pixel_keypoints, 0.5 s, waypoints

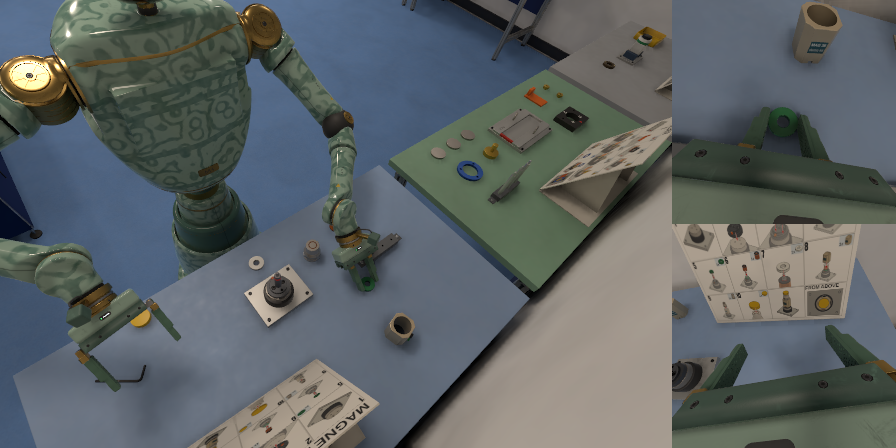R -351 247 634, 55 81 21, -67 57 -47, 110. L 85 155 926, 37 89 28, -79 46 -41, 39. Base. Camera 855, 10 -56 -82

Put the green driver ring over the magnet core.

R266625501 L504513461513580464527566460 B500500500
